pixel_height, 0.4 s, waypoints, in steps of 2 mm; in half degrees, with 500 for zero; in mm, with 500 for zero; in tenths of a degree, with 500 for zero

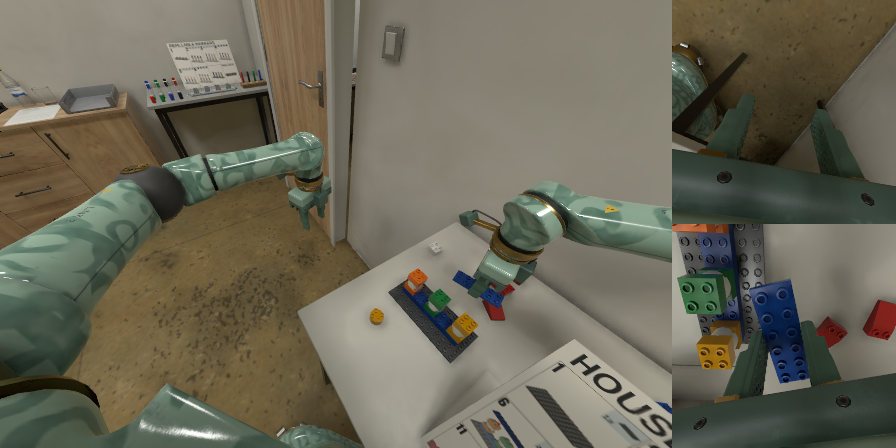R 304 432 242, 1 100 0, 68 0 73, 31. L -64 448 460, 1 100 1, 63 -1 78, 52. Base. Camera 1301, 0 71 70, 100 0 0

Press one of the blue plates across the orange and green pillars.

R438274440500525501469 L313218426 B500500500
